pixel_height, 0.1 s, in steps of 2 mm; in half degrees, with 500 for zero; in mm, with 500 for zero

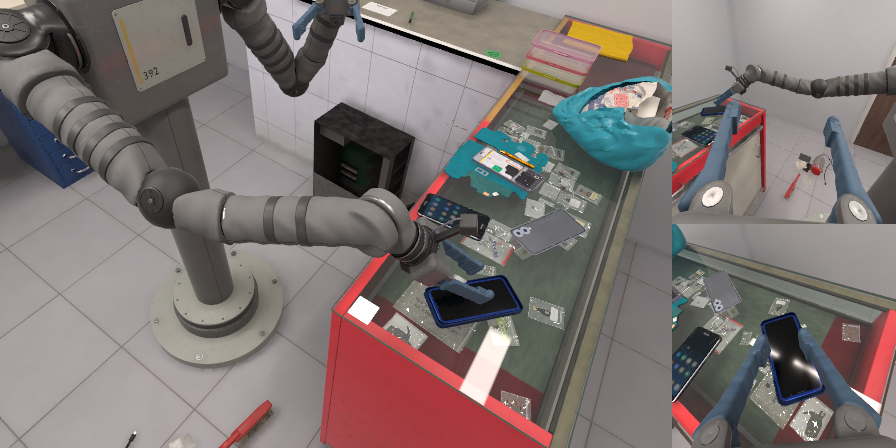R 278 598 400, 79 61 3, 5 -1 -100, 43. L 6 404 894, -14 7 -99, -99 9 15, 124. Camera 1585, 4 75 66, 100 -5 0

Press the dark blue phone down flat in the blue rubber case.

R473261516500499500533 L328031591
